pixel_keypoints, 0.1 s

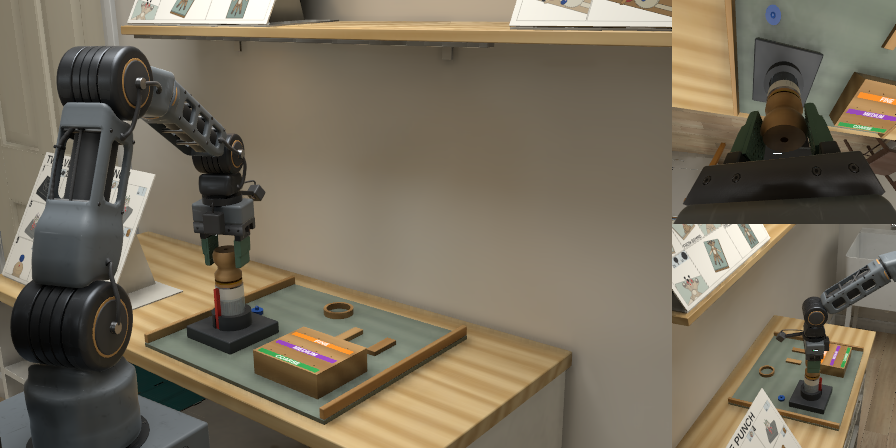R -193 59 1435, 4 96 29, 94 6 -33, 48. Camera 1464, -3 -96 -28

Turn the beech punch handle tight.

R386452500381543508401555492
